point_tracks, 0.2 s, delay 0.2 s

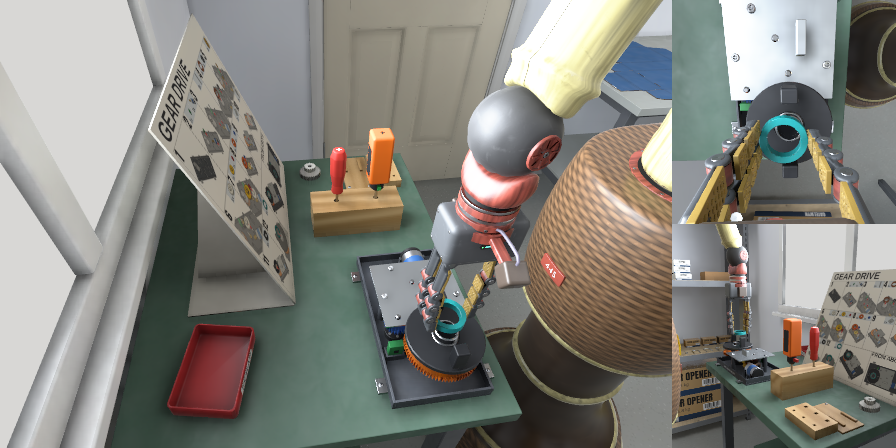R 160 117 566, -2 73 68, 99 -10 14, 50. Base. Camera 617, 2 -73 -69
0: (470.4, 247.4, 0.485)
1: (425.2, 309.8, 0.561)
2: (472.2, 303.5, 0.571)
base: (0.000, 0.000, 0.000)

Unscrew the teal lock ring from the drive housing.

0: (405.8, 256.8, 0.494)
1: (376.8, 321.4, 0.566)
2: (411.8, 305.5, 0.586)
